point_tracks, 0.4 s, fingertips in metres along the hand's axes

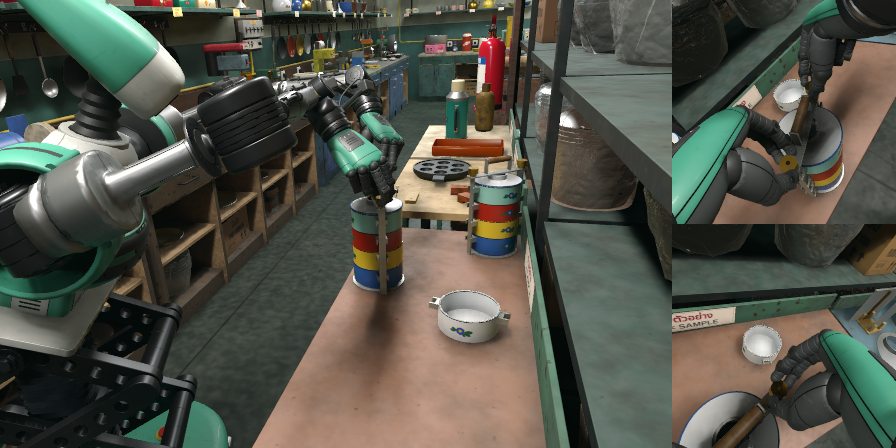R 83 -52 888, 33 81 49, 47 31 -83, 13, tips 15 32 124, 24 59 125, 6 60 125, -10 42 56, -22 42 51. L 76 -100 1009, -18 97 18, -65 -26 71, 12, tips 15 -33 124, 24 -61 125, 6 -60 125, -10 -41 57, -22 -41 51. Base. Camera 507, -6 -92 -38
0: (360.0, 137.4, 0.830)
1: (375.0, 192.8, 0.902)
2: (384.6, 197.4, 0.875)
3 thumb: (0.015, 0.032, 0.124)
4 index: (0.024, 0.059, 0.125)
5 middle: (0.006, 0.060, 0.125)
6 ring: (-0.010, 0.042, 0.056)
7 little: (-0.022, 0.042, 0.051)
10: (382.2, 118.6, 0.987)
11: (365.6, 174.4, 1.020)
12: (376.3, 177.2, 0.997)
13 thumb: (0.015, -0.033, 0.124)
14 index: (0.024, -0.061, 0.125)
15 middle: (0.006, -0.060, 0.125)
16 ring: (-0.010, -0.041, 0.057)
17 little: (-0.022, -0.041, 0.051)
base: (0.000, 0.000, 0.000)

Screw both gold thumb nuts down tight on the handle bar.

0: (363.7, 137.9, 0.821)
1: (372.8, 192.6, 0.901)
2: (387.3, 196.6, 0.876)
3 thumb: (0.015, 0.029, 0.124)
4 index: (0.024, 0.060, 0.126)
5 middle: (0.006, 0.061, 0.125)
6 ring: (-0.010, 0.042, 0.057)
7 little: (-0.021, 0.041, 0.051)
10: (381.6, 118.6, 0.988)
11: (364.6, 174.3, 1.021)
12: (377.0, 177.3, 0.996)
13 thumb: (0.015, -0.031, 0.124)
14 index: (0.024, -0.063, 0.125)
15 middle: (0.006, -0.063, 0.126)
16 ring: (-0.010, -0.042, 0.057)
17 little: (-0.021, -0.041, 0.052)
